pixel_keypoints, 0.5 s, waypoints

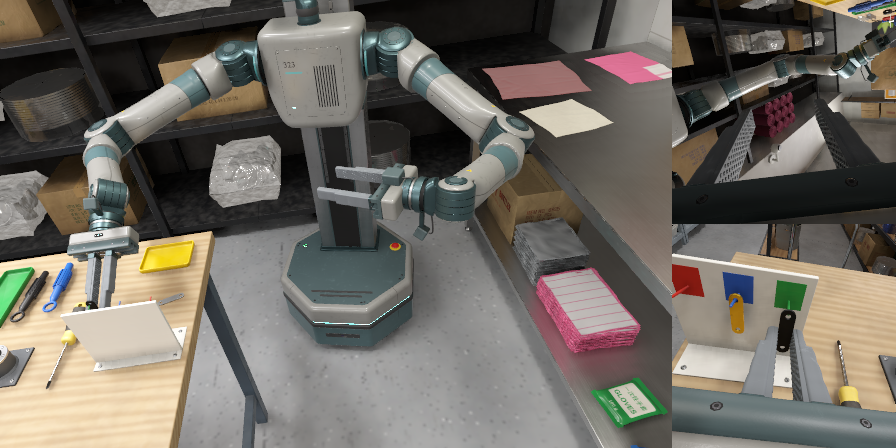R -474 169 900, 13 90 -43, -99 15 1, 15. L -6 -87 949, -87 -16 46, -46 60 -65, 70. Base. Camera 736, -12 -77 -63

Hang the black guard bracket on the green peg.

R267551491267634490256636490 L548448500 B500500500
